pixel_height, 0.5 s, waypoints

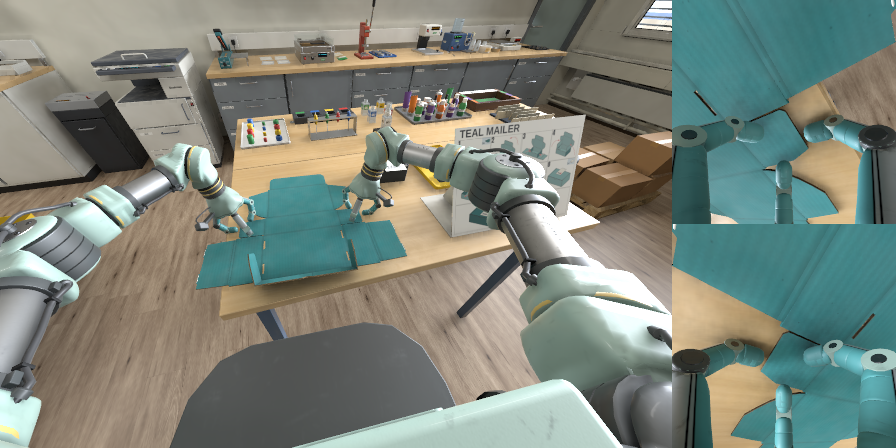R 62 503 531, -24 97 -4, -95 -24 -17, 45, tips 0 -31 132, 26 15 132, -27 15 132. L -275 503 467, 24 97 4, -95 24 -18, 46, tips 0 31 132, 26 -16 133, -27 -16 133. Base. Head -11 46. Camera 510, 0 72 69, 100 0 0

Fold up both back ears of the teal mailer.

R350213007499500505501t500499501i500500500m500500500 L250227006501500495501t500500500i500500500m500500499 B500500500
